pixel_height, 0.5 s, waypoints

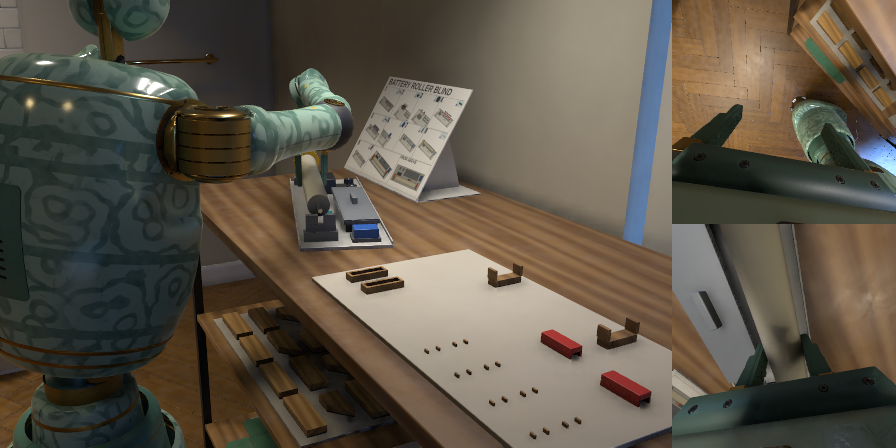R -59 368 1527, 0 100 0, -100 0 -10, 45. L -536 314 1543, 0 100 0, 81 0 -58, 110. Base. Camera 442, 0 30 95, 100 1 0

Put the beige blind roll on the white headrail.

R311182068500500500489 L105157128 B500500500
